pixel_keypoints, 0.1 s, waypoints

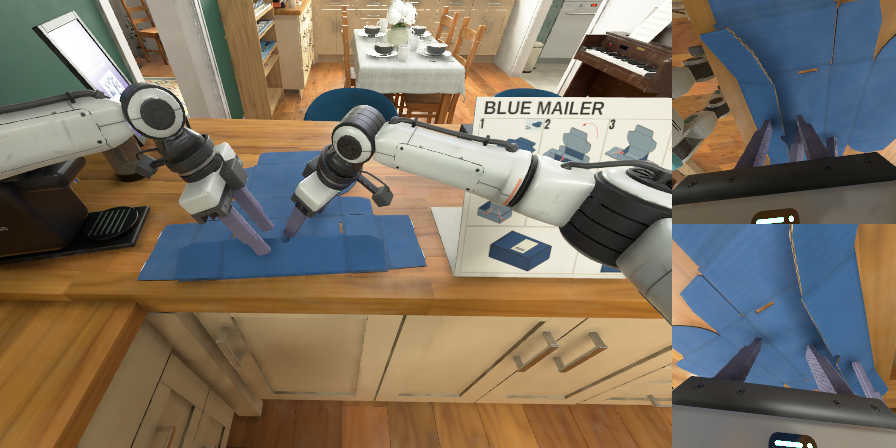R -66 -10 592, -38 43 82, -59 57 -57, 84. L -136 23 523, 35 63 69, -5 -72 69, 47. Base. Head 0 45. Camera 427, 0 -71 -70

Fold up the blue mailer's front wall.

R488460528486485524454528520 L391459543430504535427540549 B500500500 E498499
